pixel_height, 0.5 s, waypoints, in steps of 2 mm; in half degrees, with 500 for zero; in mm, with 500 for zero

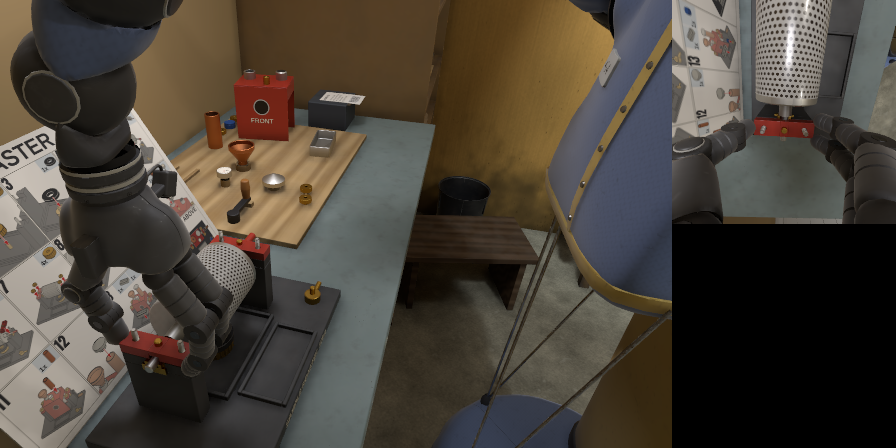R -174 362 335, 2 100 2, 96 -1 -26, 74, tips 0 -49 177, 15 48 178, -15 48 178. Camera 1293, 1 55 84, 100 -3 0

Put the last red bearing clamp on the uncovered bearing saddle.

R156338464500500500506t500496500i500504500m500504500
